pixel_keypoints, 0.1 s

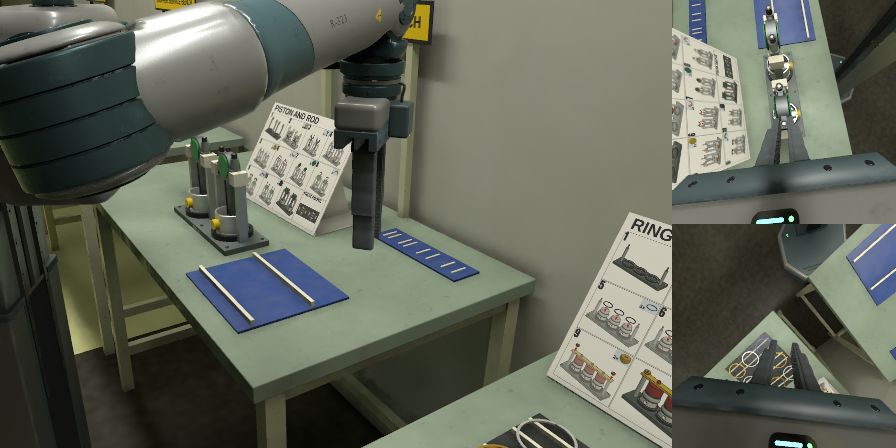R 37 11 700, -1 92 38, 29 -36 88, 26. L -382 -257 1561, 22 98 3, -83 20 -51, 12. Base. Camera 604, 1 -92 -38

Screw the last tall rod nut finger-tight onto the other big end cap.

R533365501525523500534501500 L347290500349357498366354503 B500500500
